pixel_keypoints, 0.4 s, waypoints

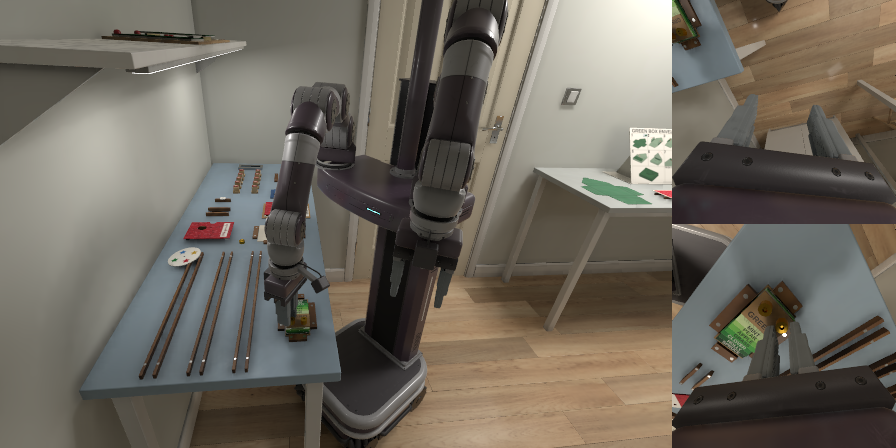R -108 202 745, -6 87 49, -40 43 -81, 17. L 137 115 571, -6 88 47, 94 21 -26, 62. Base. Camera 586, 6 -88 -48

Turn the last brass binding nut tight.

R450574488447631488454647492 L593508500604609500555590500 B500500500
